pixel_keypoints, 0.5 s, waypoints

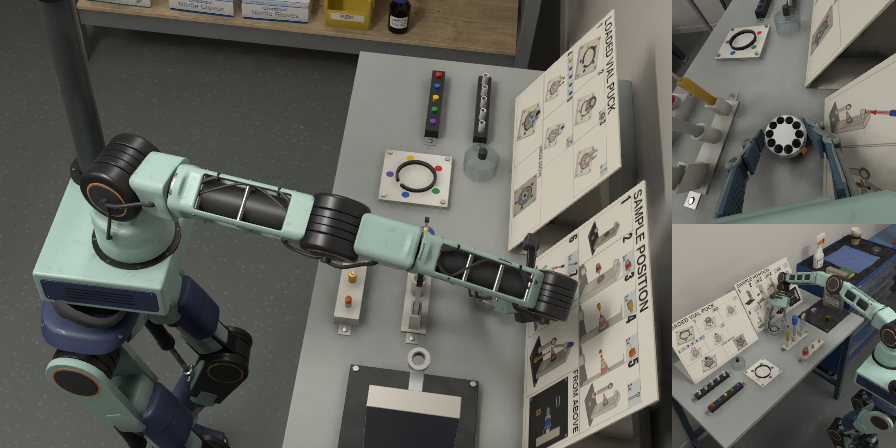R 287 112 1866, -16 1 99, 98 -16 16, 68. Base. Camera 1536, 2 -64 -77

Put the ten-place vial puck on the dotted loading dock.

R680584493638583495680575493
